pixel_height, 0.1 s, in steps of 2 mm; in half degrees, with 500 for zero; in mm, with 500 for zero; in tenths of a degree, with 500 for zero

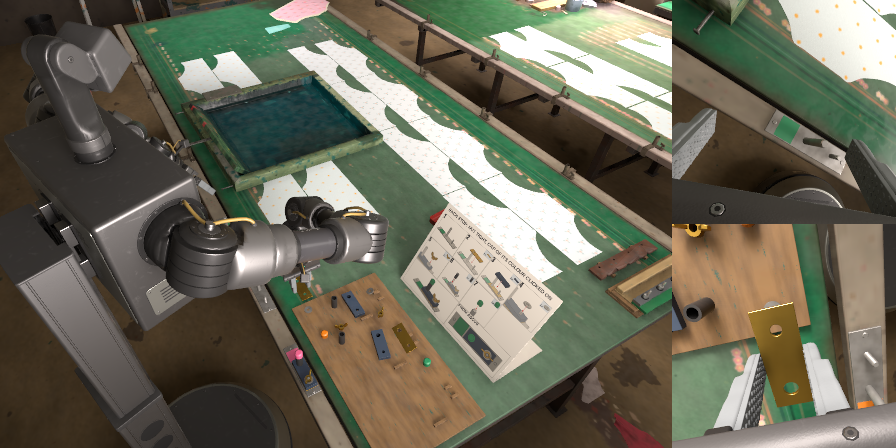R -109 1088 855, 0 100 0, -88 0 -48, 33. L -463 1021 1230, 47 85 24, 71 -20 -67, 110. Base. Camera 1960, 0 70 71, 100 1 0

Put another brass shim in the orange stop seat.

R293281436500500500467 L201185470 B500500500
